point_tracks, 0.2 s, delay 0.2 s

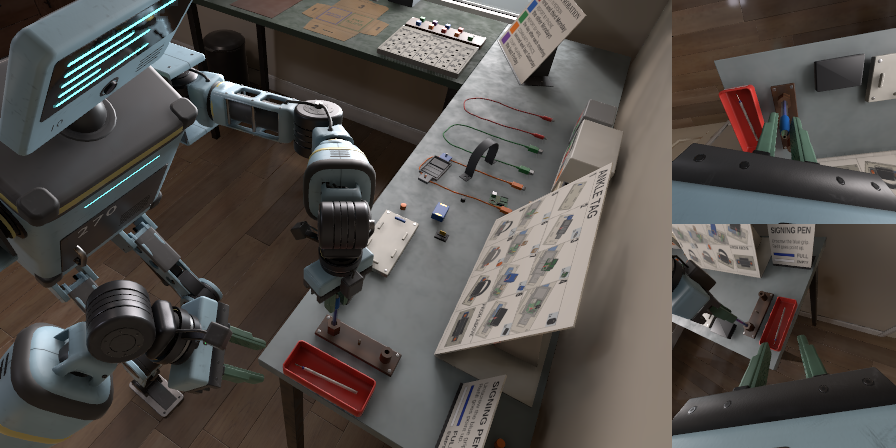R -119 199 640, 61 43 66, 4 82 -57, 38. L 0 140 797, -5 67 75, 79 -43 44, 18. Camera 806, 5 -66 -75
0: (184.2, 338.9, 0.560)
1: (254.9, 340.1, 0.656)
2: (252.2, 380.2, 0.623)
10: (338.6, 260.4, 0.707)
11: (343.2, 295.0, 0.805)
12: (326.6, 305.6, 0.788)

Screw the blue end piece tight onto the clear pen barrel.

0: (184.2, 339.0, 0.560)
1: (254.8, 340.2, 0.656)
2: (252.2, 380.3, 0.623)
10: (338.7, 260.7, 0.707)
11: (337.6, 289.7, 0.812)
12: (332.0, 311.8, 0.781)
